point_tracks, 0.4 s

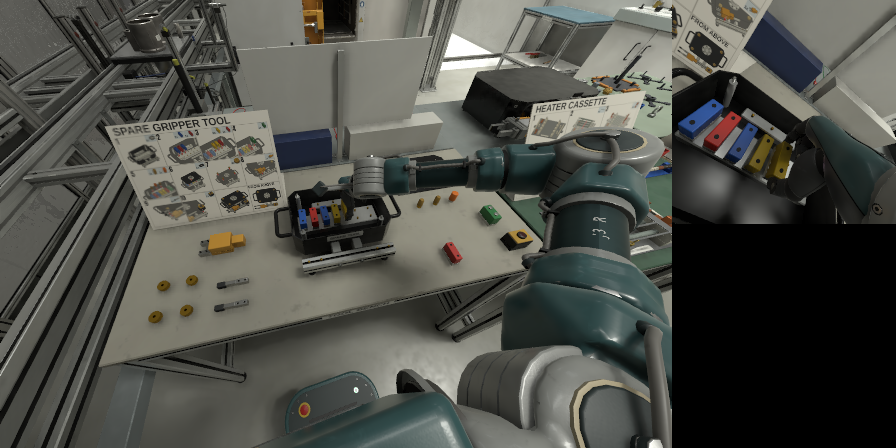R 31 -50 665, -1 61 79, -21 -78 60, 33, tips 15 13 124, 15 78 125, 6 45 63, -10 42 56, -22 42 51. Base. Head -17 52. Camera 1422, 0 -61 -79
0: (347.5, 174.4, 0.570)
1: (347.5, 212.8, 0.649)
2: (343.2, 199.7, 0.680)
3: (0.015, 0.013, 0.124)
4: (0.015, 0.078, 0.125)
5: (0.006, 0.045, 0.063)
6: (-0.010, 0.042, 0.056)
7: (-0.022, 0.042, 0.051)
base: (0.000, 0.000, 0.000)
head: (-0.295, 0.908)

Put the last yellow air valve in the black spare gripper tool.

0: (348.3, 175.7, 0.574)
1: (347.2, 211.8, 0.657)
2: (344.1, 202.5, 0.680)
3: (0.016, 0.033, 0.121)
4: (0.017, 0.059, 0.121)
5: (0.006, 0.045, 0.062)
7: (-0.022, 0.041, 0.051)
